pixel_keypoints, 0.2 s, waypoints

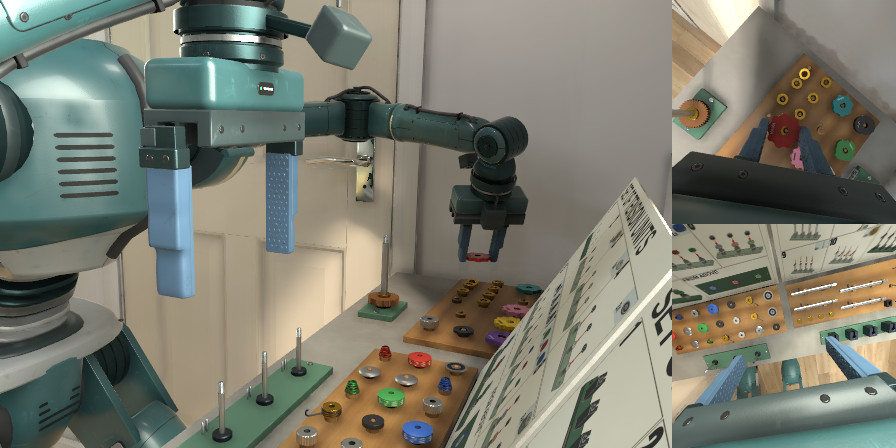R -67 19 380, -2 98 19, -41 16 -90, 110. L 240 49 962, -2 83 55, 100 1 3, 42. Base. Camera 326, 2 -98 -19

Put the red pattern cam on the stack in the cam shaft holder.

R396264500447515500334578500 L612422487622517484592515493 B500500500
